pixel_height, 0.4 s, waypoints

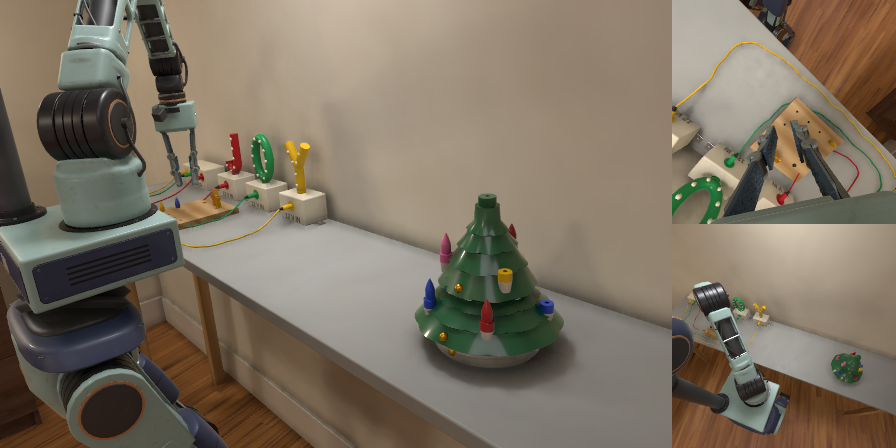R -403 310 1357, 0 100 0, -99 0 -11, 27. Base. Camera 438, -3 32 95, 100 8 0

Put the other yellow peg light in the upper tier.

R156182098501495500500 B500500500
